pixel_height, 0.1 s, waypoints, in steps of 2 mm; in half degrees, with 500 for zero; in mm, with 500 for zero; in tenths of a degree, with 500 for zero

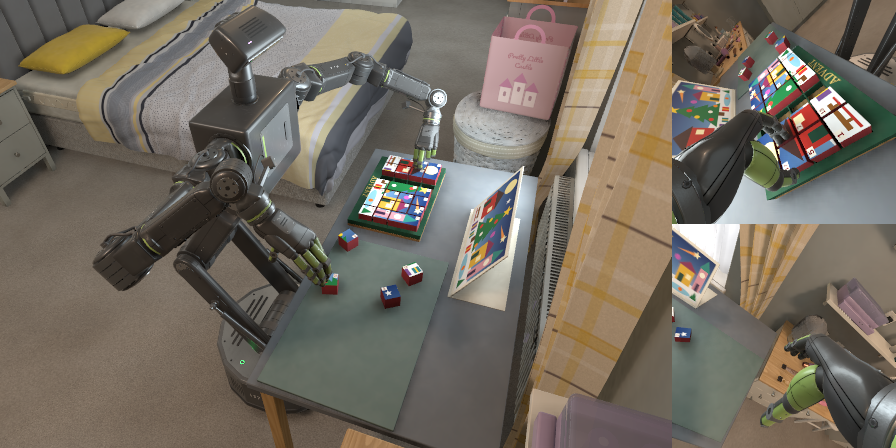R -102 732 674, 0 100 -1, 93 0 -36, 96, tips 15 -12 123, 21 106 124, 4 106 125, -13 107 122, -28 104 102. L 263 1080 1484, 1 100 -1, 36 1 93, 46, tips 15 -15 124, 23 -76 125, 6 -76 126, -10 -43 56, -22 -42 51. Base. Camera 1909, -3 68 73, 100 4 0

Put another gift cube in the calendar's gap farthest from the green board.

R298264589501500500500t500500500 L420160414500500500501t500501500i500500500m500497500r500501501l501501501 B500500500
